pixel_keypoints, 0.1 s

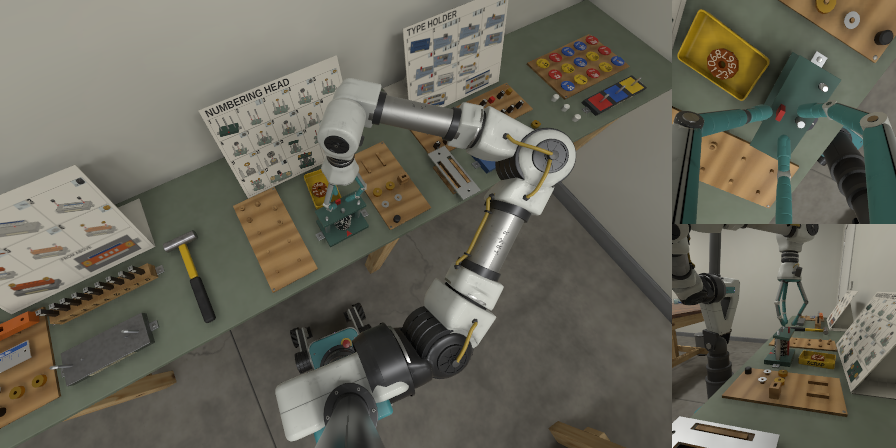R 9 -71 798, 0 35 94, 47 83 -31, 33, tips 0 -21 200, 20 12 200, -20 12 200. Camera 868, 0 -36 -93

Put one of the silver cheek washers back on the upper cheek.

R503426493499451492506469495t500499500i499499500m502499500
